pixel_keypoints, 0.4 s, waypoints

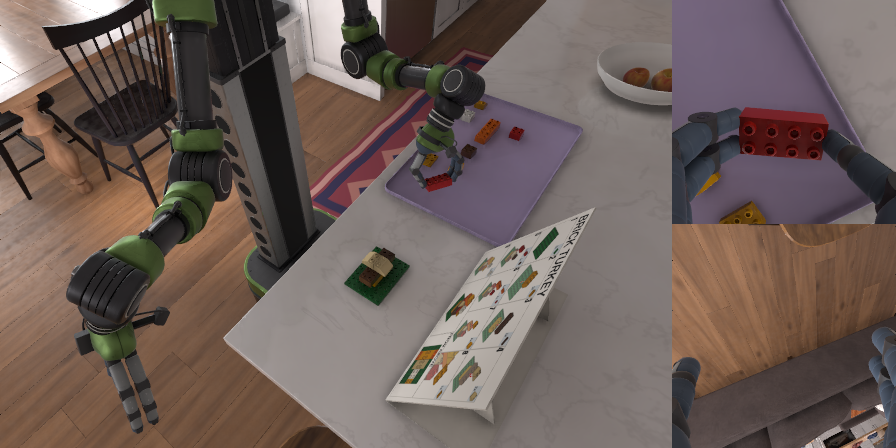R -334 268 700, 2 92 39, 67 27 -69, 126, tips 0 -75 146, 12 74 147, -12 74 147. L 254 -114 1100, 19 76 62, -95 30 -7, 57, tips 0 36 145, 12 -38 146, -12 -38 147. Base. Camera 872, -7 -62 -78

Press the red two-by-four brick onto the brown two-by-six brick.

R275655502277714501309787500i500500500m500500500 L583370506581443493606437460t500471491i500526494m500526494 B500500500
